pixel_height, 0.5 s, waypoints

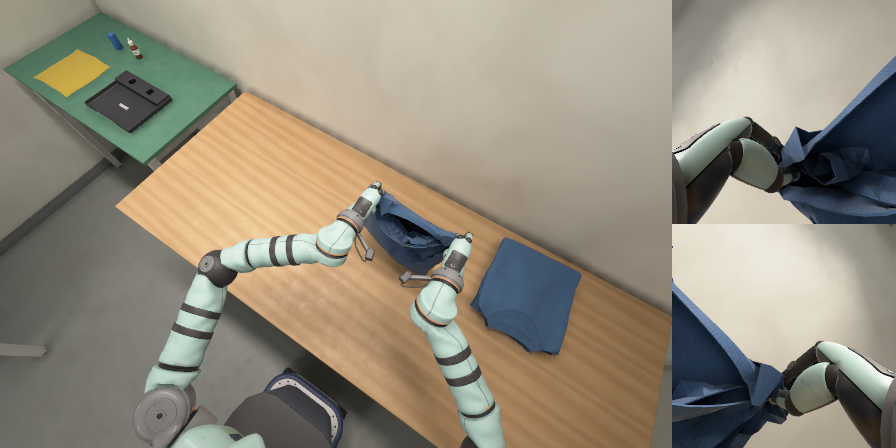R 297 650 272, 43 64 64, 36 -77 54, 0, tips 12 30 104, 18 39 104, 3 41 106. L 118 650 394, 43 64 64, -36 77 -53, 1, tips 13 -29 104, 18 -43 106, 3 -43 107. Base. Camera 1048, 1 90 43, 100 -1 0

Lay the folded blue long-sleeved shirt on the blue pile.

R459238399500500500500t506537479i496476484m501484490 L379193398500500500499t505462478i496528483m502516489 B550348500
